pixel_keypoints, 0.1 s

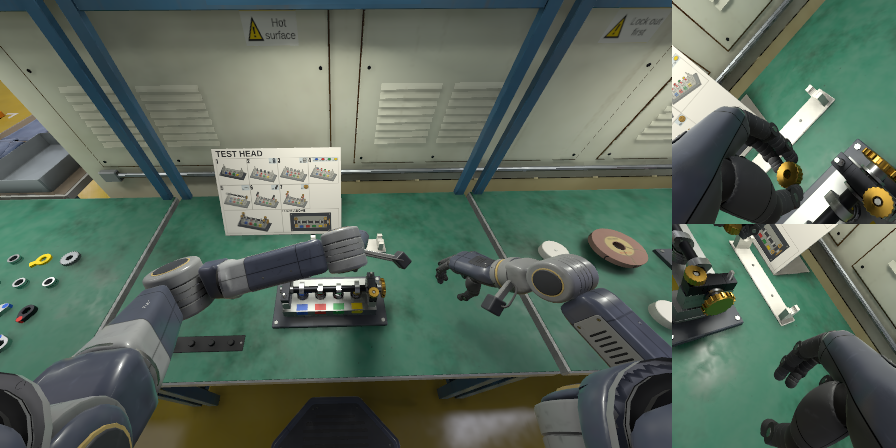R 284 154 605, 1 66 75, -52 -64 56, 40, tips 15 19 124, 23 74 125, 7 74 125, -10 40 66, -22 40 60. L 52 97 636, 0 65 76, -22 74 -64, 18, tips 15 -30 124, 24 -63 125, 6 -63 125, -10 -43 56, -22 -42 51. Base. Camera 710, 0 -66 -75

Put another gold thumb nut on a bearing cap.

R634552500625609496604576503t500499500i500500500m500500500r500500500l500500500 L538519518532566523533555508t501486496i498509497m500506497r499501500l500500500 B500500500
